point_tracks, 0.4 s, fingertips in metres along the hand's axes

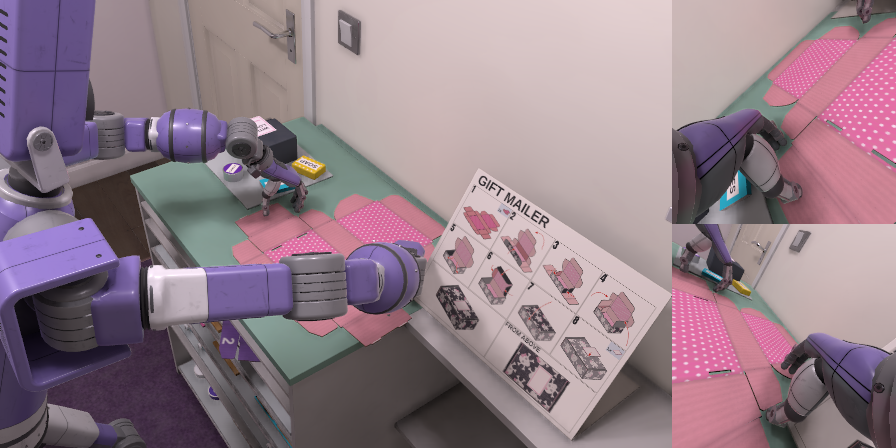R 134 111 1425, 4 56 83, 17 -82 55, 61, tips 15 9 124, 21 85 126, 4 86 125, -12 86 122. L -128 -36 1610, -13 80 59, -90 15 -41, 61, tips 15 -8 125, 21 -84 125, 4 -86 125, -12 -86 122. Base. Camera 1817, 1 -77 -64
0: (401.3, 245.2, 1.326)
1: (396.8, 292.7, 1.403)
2: (401.2, 259.3, 1.447)
3 thumb: (0.015, 0.009, 0.124)
4 index: (0.021, 0.085, 0.126)
5 middle: (0.004, 0.086, 0.125)
6 ring: (-0.012, 0.086, 0.122)
10: (285.6, 164.6, 1.540)
11: (264.8, 210.0, 1.594)
12: (296.9, 205.2, 1.627)
13 thumb: (0.015, -0.008, 0.125)
14 index: (0.021, -0.084, 0.125)
15 middle: (0.004, -0.086, 0.125)
16 ring: (-0.012, -0.086, 0.122)
base: (0.000, 0.000, 0.000)

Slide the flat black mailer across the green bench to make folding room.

0: (395.1, 247.7, 1.322)
1: (390.8, 295.2, 1.400)
2: (395.3, 260.2, 1.445)
3 thumb: (0.014, 0.006, 0.124)
4 index: (0.021, 0.086, 0.126)
10: (283.5, 167.7, 1.531)
11: (261.2, 212.9, 1.583)
12: (294.4, 208.8, 1.617)
14 index: (0.022, -0.087, 0.125)
